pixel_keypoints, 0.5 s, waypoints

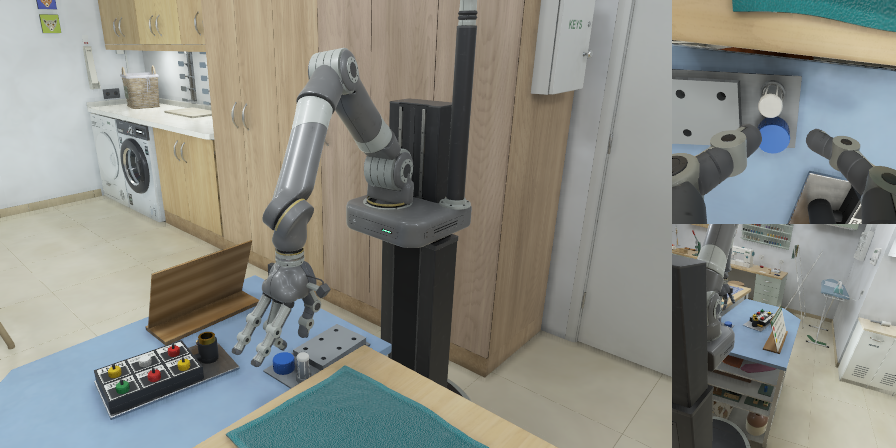R -95 242 1127, 0 94 34, -67 26 -70, 40, tips 0 -32 176, 30 125 157, 0 31 178, -30 125 157. Base. Camera 737, -1 -94 -34

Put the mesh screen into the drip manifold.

R462591502477656502453673502t500500500i500500500m500500500r500499500 B500500500
